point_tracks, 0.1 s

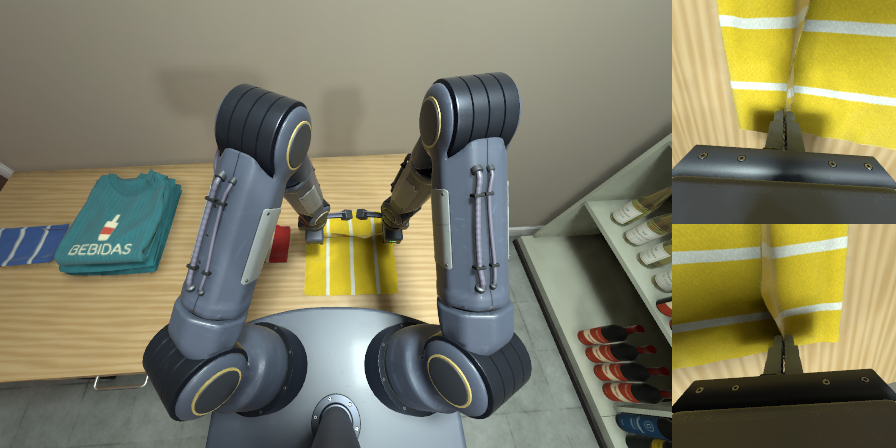R 153 25 848, 0 30 95, -1 -95 30, 2. L -58 27 848, 0 30 95, 0 95 -30, 2. Base. Head 0 60. Camera 1592, 0 -49 -87
0: (392.1, 218.8, 0.734)
1: (384.7, 234.5, 0.845)
2: (384.2, 227.7, 0.852)
10: (313.5, 219.6, 0.733)
11: (316.2, 235.2, 0.844)
12: (316.3, 228.4, 0.851)
base: (0.000, 0.000, 0.000)
head: (-0.002, 1.052)

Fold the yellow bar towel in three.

0: (392.1, 224.3, 0.740)
1: (384.6, 238.4, 0.852)
2: (384.2, 232.2, 0.857)
10: (313.3, 224.8, 0.738)
11: (316.0, 239.0, 0.850)
12: (316.1, 232.8, 0.856)
head: (0.000, 1.052)
